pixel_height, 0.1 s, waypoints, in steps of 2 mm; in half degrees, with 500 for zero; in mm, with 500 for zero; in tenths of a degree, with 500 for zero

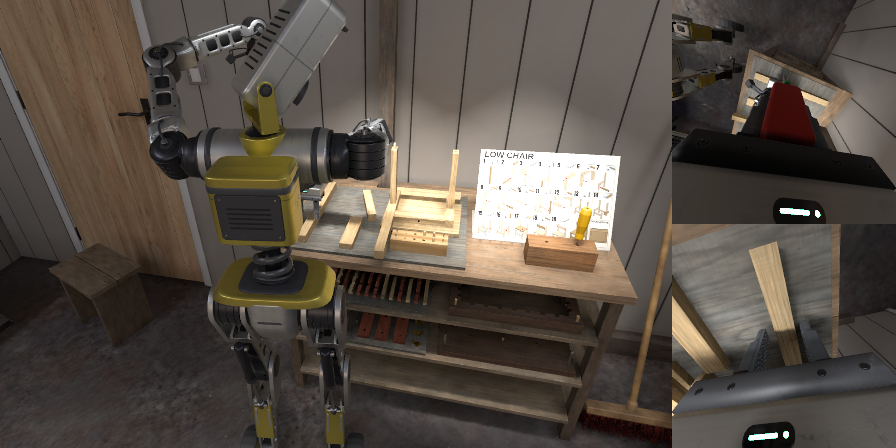R -131 794 1332, 0 100 0, -97 0 26, 44. L -240 394 1374, 2 100 -1, 10 0 99, 42. Base. Camera 1620, -2 53 85, 100 4 0

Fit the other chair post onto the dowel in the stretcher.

R309217407500501501500 L264099613501500500490 B500500500
